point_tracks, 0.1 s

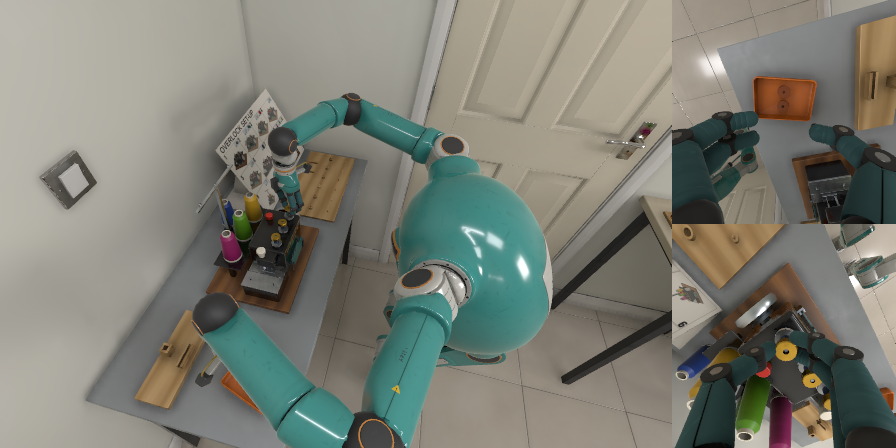R -143 -50 1014, -4 66 75, 67 58 -47, 14, tips 0 -16 144, 12 14 146, -12 17 147. L -204 302 720, -5 66 75, -87 -40 30, 50, tips 0 34 131, 12 -33 132, -12 -33 132. Base. Camera 918, 4 -66 -75
0: (284.8, 175.8, 0.924)
1: (284.1, 203.1, 1.022)
2: (291.0, 209.5, 1.006)
3: (0.000, -0.016, 0.144)
4: (0.012, 0.014, 0.146)
5: (-0.012, 0.017, 0.147)
10: (228.7, 342.1, 0.631)
11: (226.8, 356.2, 0.731)
12: (252.2, 373.3, 0.710)
13: (0.000, 0.034, 0.131)
14: (0.012, -0.033, 0.132)
15: (-0.012, -0.033, 0.132)
base: (0.000, 0.000, 0.000)

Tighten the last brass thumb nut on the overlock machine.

0: (284.5, 175.6, 0.924)
1: (286.9, 203.7, 1.021)
2: (288.0, 208.4, 1.008)
3: (0.000, -0.003, 0.139)
4: (0.012, 0.004, 0.143)
5: (-0.012, 0.003, 0.142)
10: (228.5, 342.2, 0.631)
11: (226.6, 356.3, 0.731)
12: (252.0, 373.4, 0.710)
14: (0.012, -0.033, 0.131)
15: (-0.012, -0.032, 0.131)
